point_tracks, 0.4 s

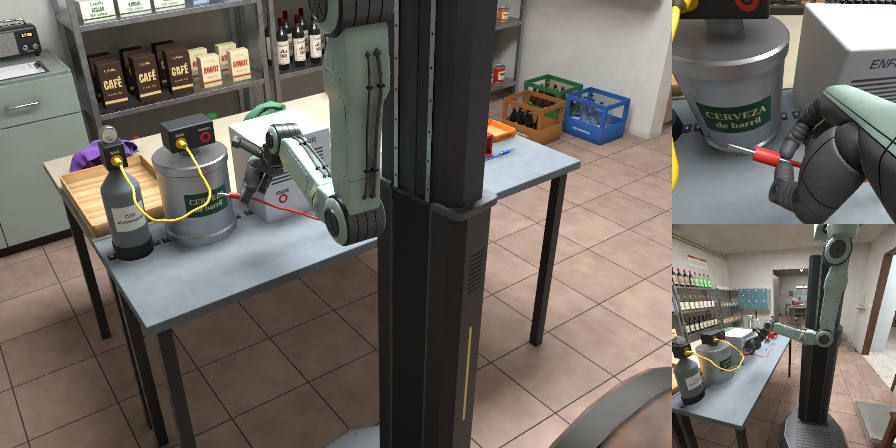R -241 -62 1691, -43 83 35, -4 -41 91, 0, tips 22 43 129, 25 64 131, 8 54 76, -13 51 68. Base. Camera 947, -4 -86 -50
0: (260.1, 158.8, 1.649)
1: (241.5, 200.4, 1.682)
2: (242.1, 197.5, 1.700)
3: (0.022, 0.043, 0.129)
4: (0.025, 0.064, 0.131)
5: (0.008, 0.054, 0.076)
6: (-0.013, 0.051, 0.068)
base: (0.000, 0.000, 0.000)

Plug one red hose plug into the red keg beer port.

0: (259.0, 147.6, 1.631)
1: (234.6, 185.8, 1.668)
2: (237.3, 183.7, 1.687)
3: (0.024, 0.057, 0.122)
4: (0.027, 0.051, 0.123)
5: (0.008, 0.053, 0.076)
